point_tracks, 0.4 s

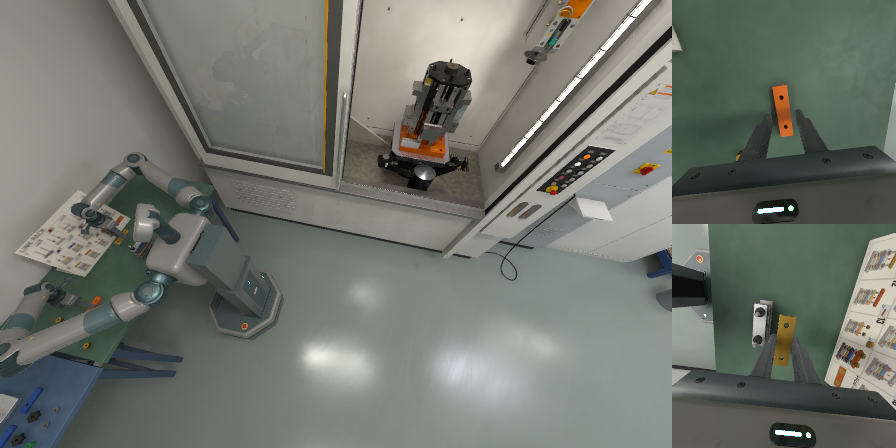R -1255 71 1411, -5 52 85, -98 -20 6, 27. L -1349 439 1306, -6 52 85, 98 20 -6, 44. Base. Camera 1460, 5 -52 -85
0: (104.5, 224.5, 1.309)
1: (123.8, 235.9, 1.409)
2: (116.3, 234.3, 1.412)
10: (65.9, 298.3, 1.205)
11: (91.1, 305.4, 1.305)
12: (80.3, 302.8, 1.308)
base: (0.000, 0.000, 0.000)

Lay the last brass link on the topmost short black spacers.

0: (112.5, 227.4, 1.306)
1: (130.3, 238.5, 1.407)
2: (124.8, 237.3, 1.409)
10: (65.9, 298.3, 1.204)
11: (91.1, 305.4, 1.304)
12: (80.3, 302.8, 1.308)
